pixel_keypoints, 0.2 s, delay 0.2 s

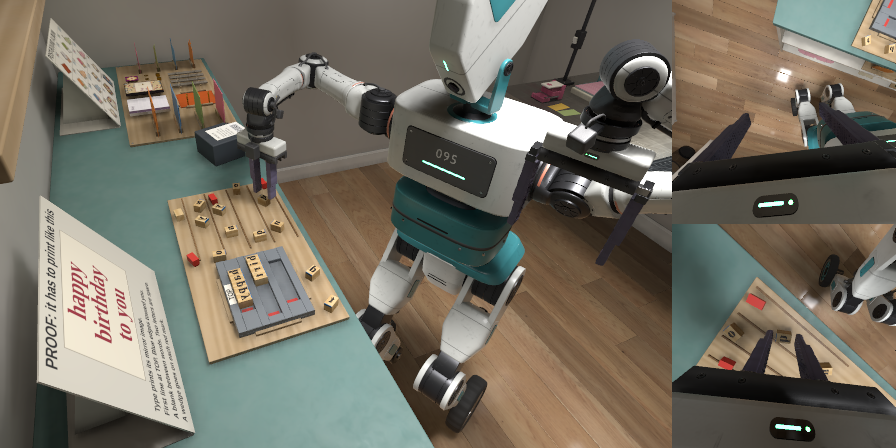R -196 -92 1246, -4 77 63, 83 38 -41, 41. L 346 16 708, -5 77 63, -77 -43 48, 128. Base. Camera 779, 5 -77 -63

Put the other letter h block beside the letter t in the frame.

R426397505420447505437459505 L749417500 B500500500
